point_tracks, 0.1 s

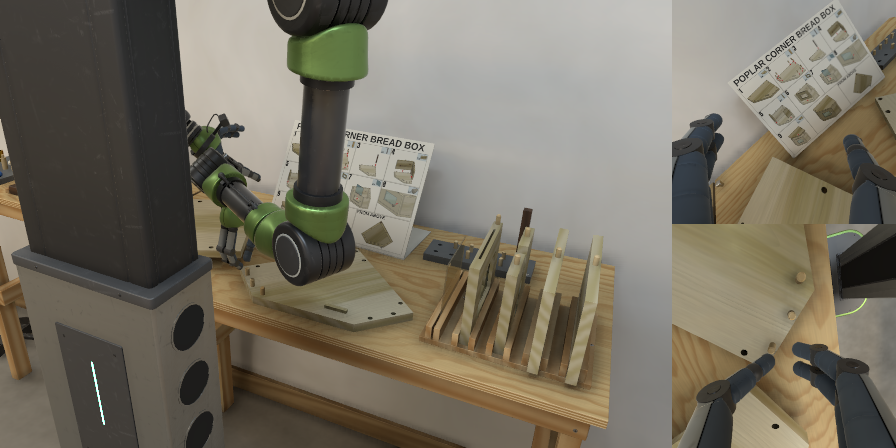R -212 76 1252, -2 91 42, -56 34 -75, 18, tips 0 -19 147, 12 17 147, -12 17 146. L -221 -173 1374, 66 11 74, 37 81 -45, 126, tips 0 75 145, 12 -74 147, -12 -74 147. Base. Camera 654, 2 -91 -42
0: (237.3, 207.9, 1.201)
1: (246.0, 253.8, 1.266)
2: (234.1, 260.5, 1.237)
3: (0.000, -0.019, 0.147)
4: (0.012, 0.017, 0.147)
5: (-0.012, 0.017, 0.146)
10: (203.9, 141.6, 1.284)
11: (253.9, 175.3, 1.341)
12: (235.9, 130.3, 1.407)
13: (0.000, 0.075, 0.145)
14: (0.012, -0.074, 0.147)
15: (-0.012, -0.074, 0.147)
base: (0.000, 0.000, 0.000)

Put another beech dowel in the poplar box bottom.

0: (237.3, 205.8, 1.198)
1: (245.9, 252.1, 1.263)
2: (234.2, 258.6, 1.234)
3: (0.000, -0.018, 0.145)
5: (-0.012, 0.016, 0.147)
10: (204.0, 141.6, 1.284)
11: (254.0, 175.4, 1.340)
12: (236.0, 130.3, 1.406)
